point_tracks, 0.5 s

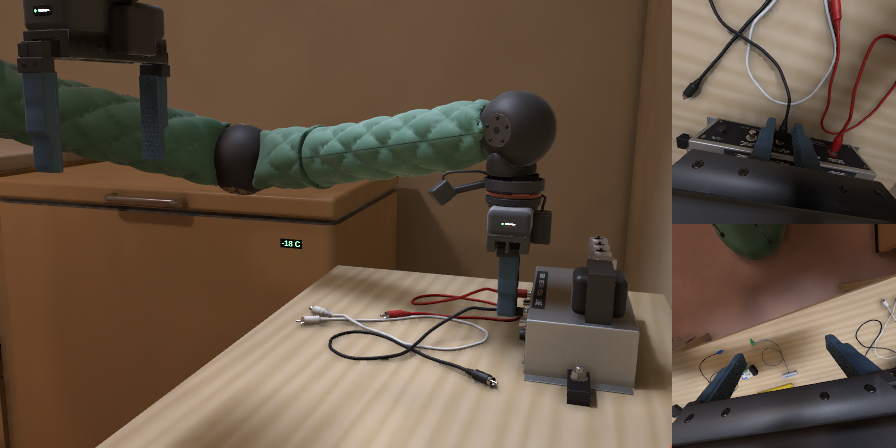R -192 -61 569, -1 98 19, 42 -17 89, 110. L 208 95 828, -1 98 19, 31 -18 93, 24. Camera 297, 1 -98 -19
0: (96.8, -0.4, 0.546)
1: (42.3, 156.2, 0.511)
2: (156.2, 144.7, 0.627)
10: (511.8, 203.3, 0.805)
11: (507.8, 295.8, 0.849)
12: (504.9, 306.2, 0.808)

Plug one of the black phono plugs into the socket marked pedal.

0: (96.6, -0.8, 0.546)
1: (41.9, 155.8, 0.511)
2: (155.9, 144.4, 0.627)
10: (472.3, 136.4, 0.807)
11: (471.8, 229.2, 0.869)
12: (462.6, 242.8, 0.791)
